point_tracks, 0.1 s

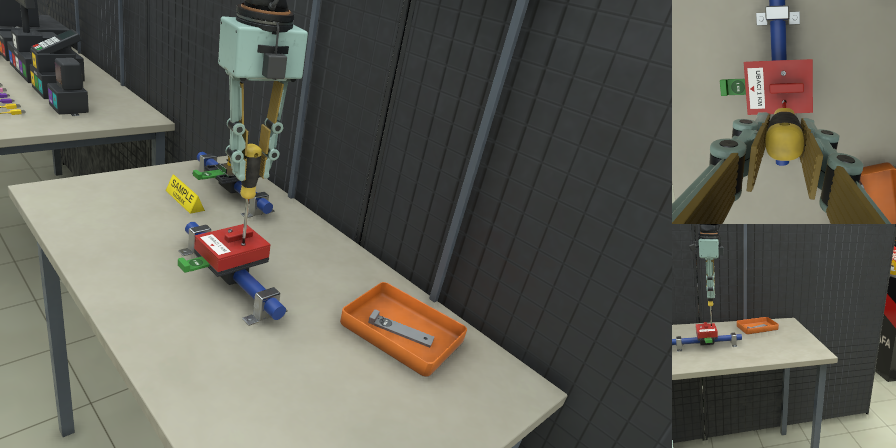R -150 -107 968, -16 87 47, 85 -12 51, 32. Base. Camera 651, 16 -87 -47
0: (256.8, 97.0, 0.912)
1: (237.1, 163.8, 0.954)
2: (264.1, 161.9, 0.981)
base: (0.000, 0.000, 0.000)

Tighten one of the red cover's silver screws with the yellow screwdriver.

0: (256.0, 98.8, 0.912)
1: (237.9, 163.5, 0.964)
2: (262.0, 165.3, 0.973)
